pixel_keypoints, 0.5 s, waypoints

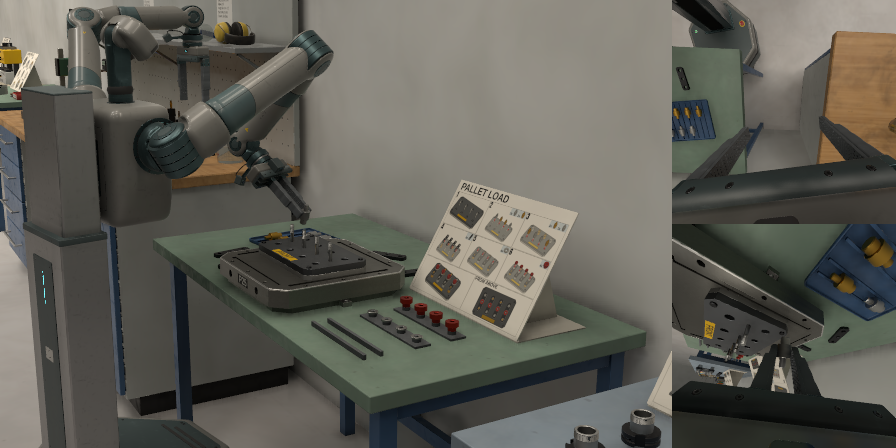R -91 -34 2445, 63 73 -24, 55 -20 81, 25. L -460 -410 2968, 0 97 24, -63 -18 75, 128. Base. Camera 703, 0 -97 -24

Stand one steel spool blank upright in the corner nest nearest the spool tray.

R440458492464497482469495473 L357256500347309500371314500 B500500500
